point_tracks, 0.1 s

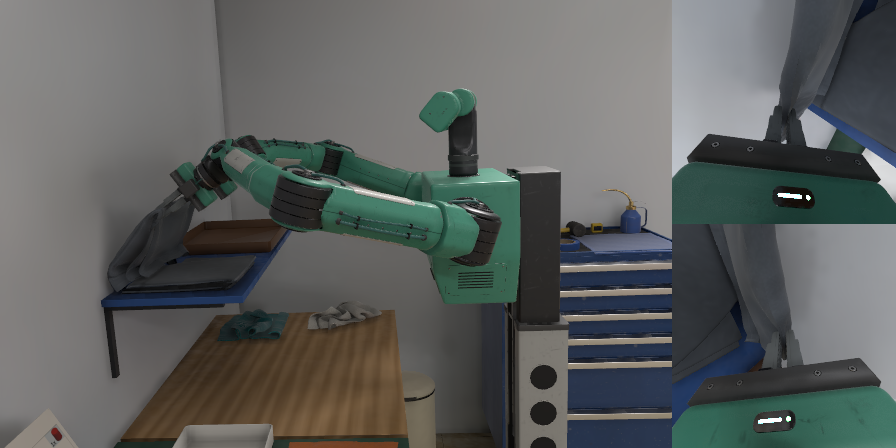R -396 -69 1664, -80 58 16, -60 -79 -10, 8. L -414 -33 1474, -80 58 16, 60 79 11, 8. Base. Camera 753, -5 -98 -18
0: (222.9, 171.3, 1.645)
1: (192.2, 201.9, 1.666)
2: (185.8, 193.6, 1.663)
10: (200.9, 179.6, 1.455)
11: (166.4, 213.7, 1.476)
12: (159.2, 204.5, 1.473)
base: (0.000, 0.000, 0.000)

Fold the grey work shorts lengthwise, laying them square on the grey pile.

0: (226.9, 169.1, 1.644)
1: (195.6, 199.1, 1.664)
2: (189.8, 191.6, 1.662)
10: (205.6, 177.4, 1.453)
11: (170.3, 210.7, 1.473)
12: (164.1, 202.7, 1.471)
